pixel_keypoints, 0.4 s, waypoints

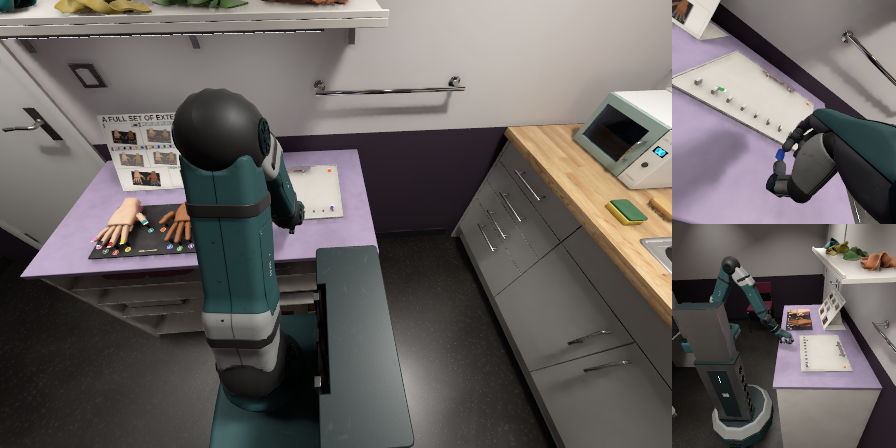R -140 3 874, -8 59 81, 14 -79 59, 9, tips 17 29 106, 18 62 108, 7 43 69. Base. Head -94 52. Camera 781, 0 -62 -78

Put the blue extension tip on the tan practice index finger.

R456466500457503504459497497t500501499i500498499m500500501 B520500500
